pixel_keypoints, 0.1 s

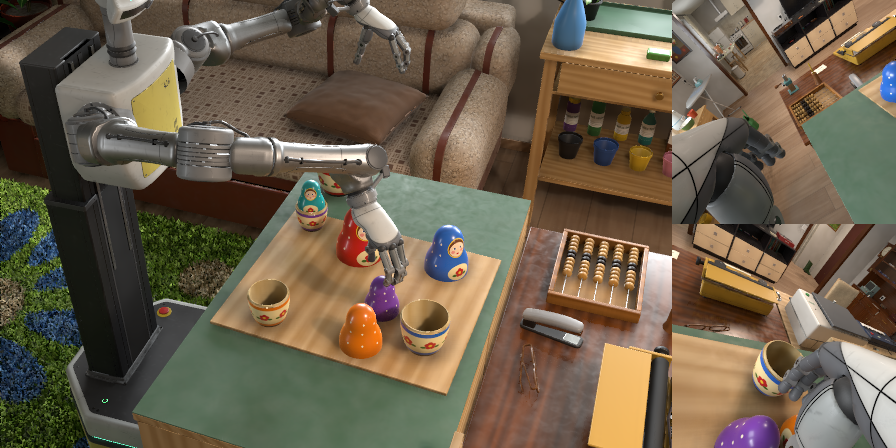R 104 90 1792, 1 79 61, 55 51 -66, 69, tips 12 9 134, 25 94 136, 7 94 136, -11 94 131. L 111 -408 2141, 0 79 61, -96 -17 23, 104, tips 9 10 133, 25 -112 135, 6 -113 135, -11 -113 131. Base. Camera 1297, -1 -79 -61

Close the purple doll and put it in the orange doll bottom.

R549497502535546503561581500t500500500i500500500m500500500r500500500 L543195500519256500565265500 B500500500
